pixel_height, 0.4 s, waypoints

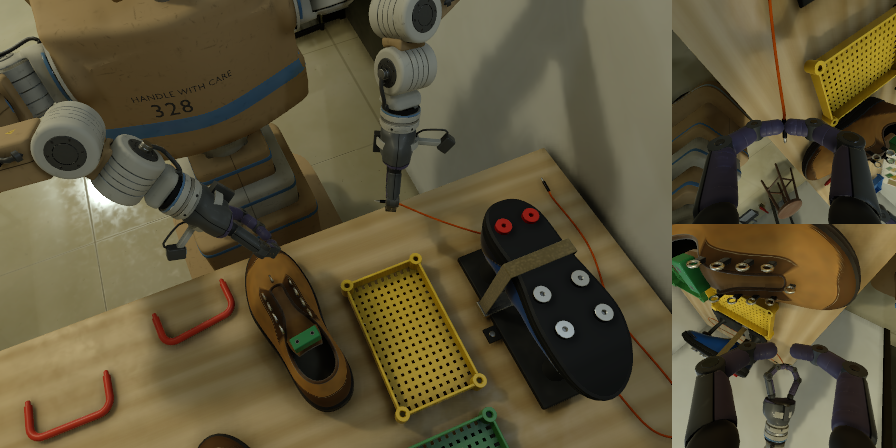R -133 659 328, 64 77 -6, -45 44 78, 13, tips 0 -15 130, 0 14 130. L 53 713 423, -7 92 -39, -6 -40 -92, 0, tips 0 9 129, 0 -8 130. Base. Camera 794, -5 88 48, 100 5 0

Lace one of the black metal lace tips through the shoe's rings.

R272242135500500500499t500500500i500500500 L355216103490466510500t500498499i500504498 B500500500
